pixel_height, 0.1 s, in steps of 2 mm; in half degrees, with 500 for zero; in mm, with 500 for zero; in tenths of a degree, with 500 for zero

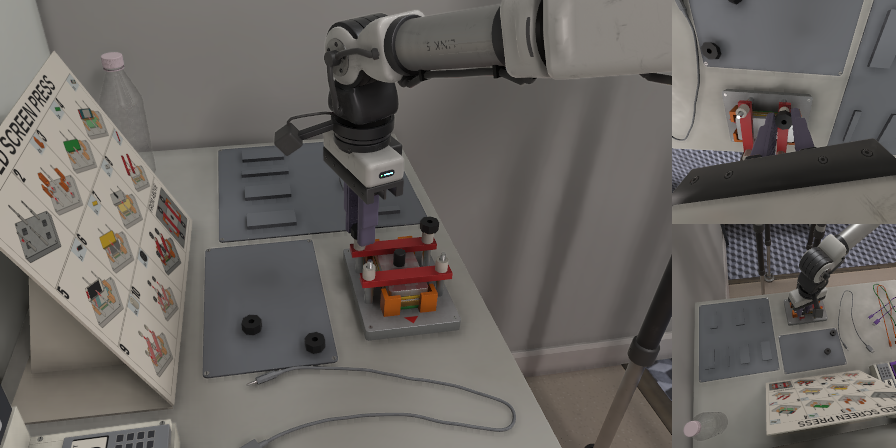R 29 437 620, 0 100 0, -44 0 90, 21. Base. Camera 1268, 0 57 82, 100 0 0

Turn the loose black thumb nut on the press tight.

R359227416500557500490 B500500500
